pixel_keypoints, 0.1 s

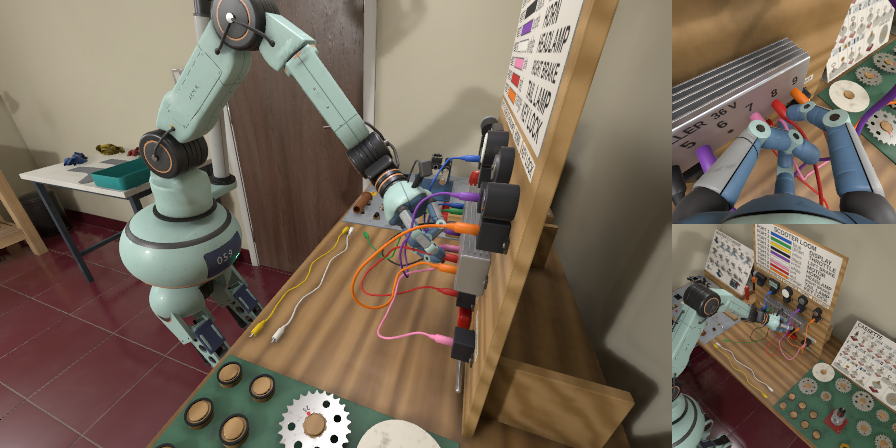R 182 48 515, 44 76 -48, -86 52 3, 19, tips 0 29 101, 8 7 143, -10 8 143. Base. Camera 1305, -4 -88 -48

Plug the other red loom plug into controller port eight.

R563466502610535502594550502t500500501i482491488m519489488 B500500500
